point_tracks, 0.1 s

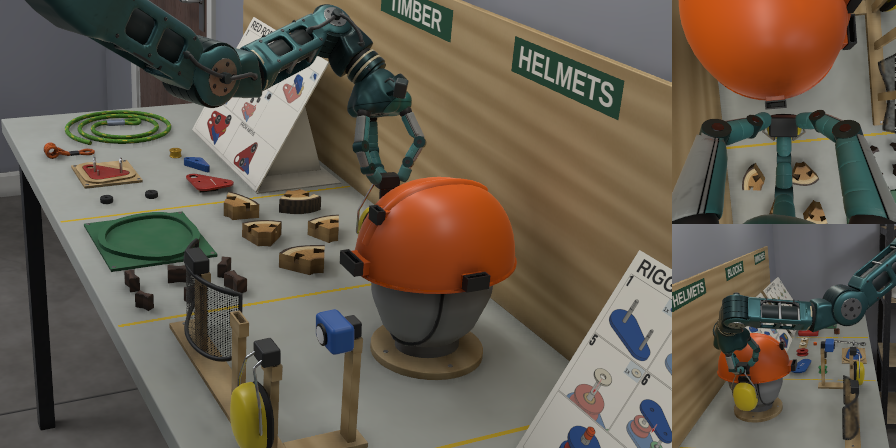R 77 -76 1651, 9 100 -1, -98 9 19, 26, tips 0 -26 152, 21 12 152, -11 7 149. Base. Camera 806, 5 -92 -39
0: (377.5, 96.0, 1.652)
1: (399.4, 172.0, 1.646)
2: (370.2, 174.9, 1.655)
3: (0.000, -0.026, 0.152)
4: (0.021, 0.012, 0.152)
5: (-0.011, 0.007, 0.149)
base: (0.000, 0.000, 0.000)

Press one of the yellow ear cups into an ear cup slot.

0: (381.2, 99.2, 1.648)
1: (401.5, 175.2, 1.646)
2: (381.5, 177.9, 1.650)
3: (0.001, 0.008, 0.132)
4: (-0.013, -0.017, 0.120)
5: (0.002, -0.006, 0.139)
